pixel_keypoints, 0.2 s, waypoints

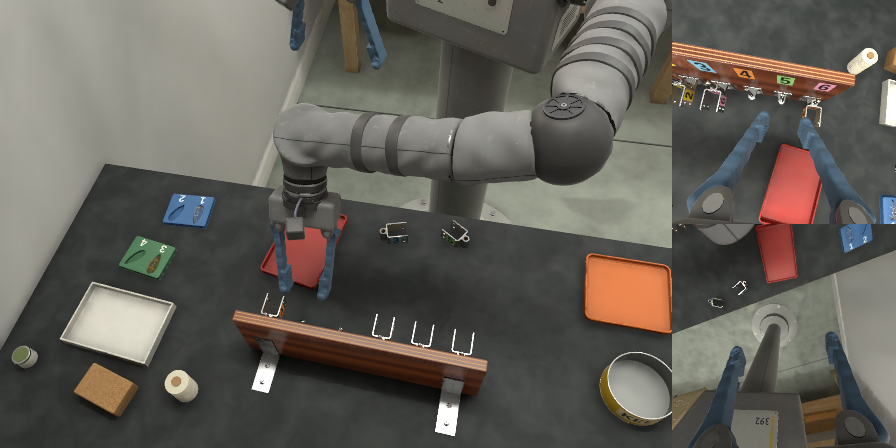R 2 -273 880, 10 52 85, -91 -29 29, 124. L -50 97 903, -3 87 49, -97 -15 21, 46. Camera 1762, -10 -53 -85

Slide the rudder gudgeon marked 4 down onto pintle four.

R492140500543252500459224500 L439486514421578513460588513
